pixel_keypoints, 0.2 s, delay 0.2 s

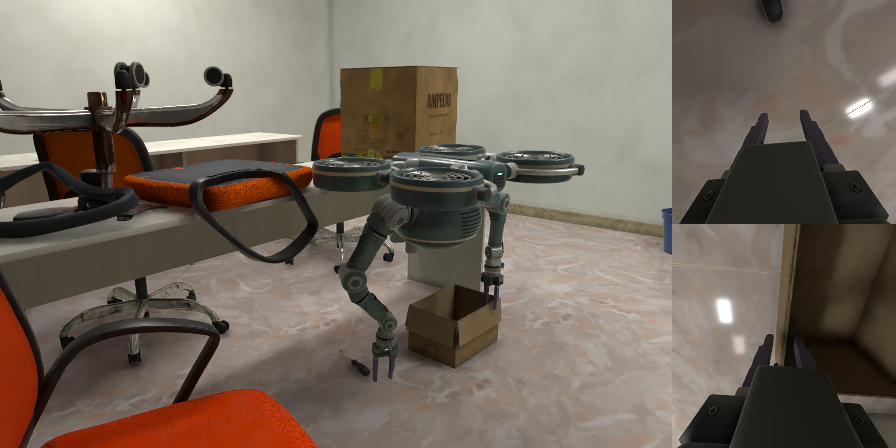R 638 334 2186, 2 97 26, -70 -17 69, 30. L 164 535 1858, -3 92 38, 96 -9 28, 46. Camera 1075, -1 -97 -25

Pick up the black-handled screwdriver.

R654583501658627501647622501 L548683500
